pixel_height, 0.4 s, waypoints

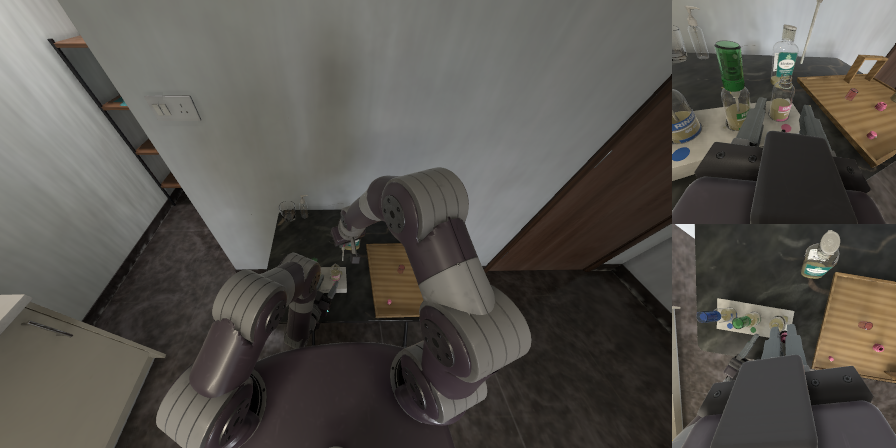R 25 624 462, -11 93 34, 94 -1 35, 10. L -28 783 393, 41 18 89, 91 1 -42, 50. Base. Head -6 49. Camera 888, 0 75 66, 100 0 0

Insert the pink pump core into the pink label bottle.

R334243263499493501490 L328281105 B500500500
